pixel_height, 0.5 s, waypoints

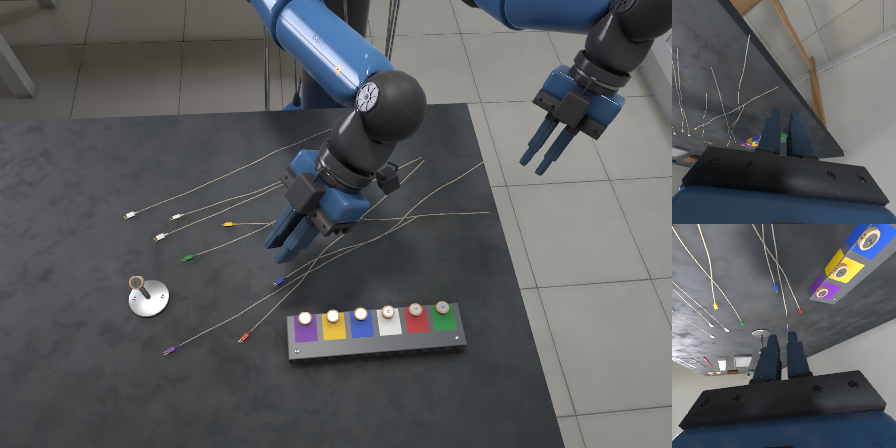R -39 579 281, -53 77 -37, 58 0 -82, 14. L 314 576 424, -27 90 -33, 78 0 -63, 14. Camera 691, 4 88 48, 100 -5 0

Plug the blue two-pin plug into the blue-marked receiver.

R281260067500499500500 L535159115500500500500
